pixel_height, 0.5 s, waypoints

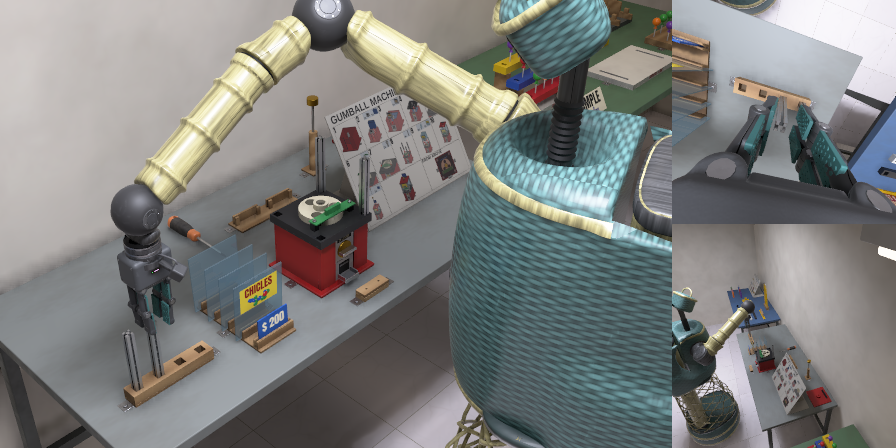R -335 1008 1220, 0 100 1, -69 1 -72, 27. Base. Camera 1191, 0 55 83, 100 0 0

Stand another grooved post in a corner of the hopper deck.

R155327152 B500500500
